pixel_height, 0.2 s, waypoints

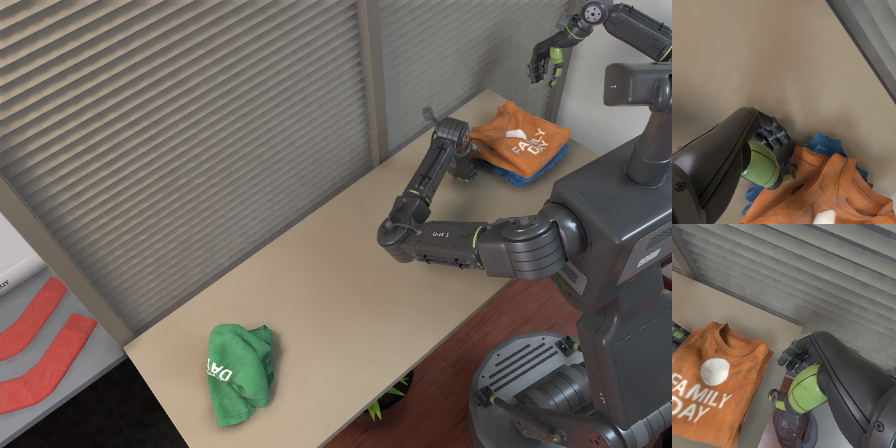R 423 1135 1294, -11 90 -42, -63 27 73, 37, tips 15 21 124, 21 72 125, 4 73 125, -13 74 121, -27 75 109. L 221 1247 1141, 65 54 54, 50 -83 23, 31, tips 15 -24 124, 22 -69 126, 4 -70 125, -13 -70 122, -27 -72 109. Base. Camera 1290, -9 79 60, 99 12 0

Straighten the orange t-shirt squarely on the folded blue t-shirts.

R542079155i500500500m501500500r500501500l500500500 L472155044500500500499t500500500i500500500m500500500r500500500l500500500 B500500500
